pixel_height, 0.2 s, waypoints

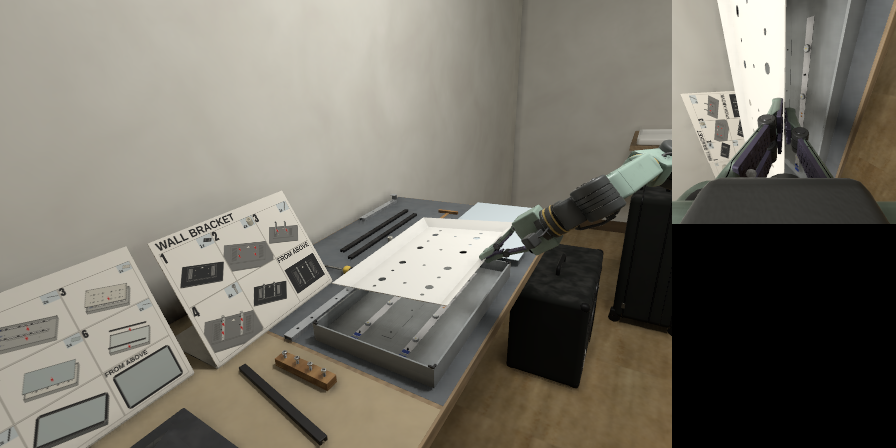R 319 408 832, -62 63 47, 50 78 -38, 2. Base. Camera 548, -3 34 94, 100 9 0

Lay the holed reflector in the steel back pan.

R482267129499499500499 B500500500
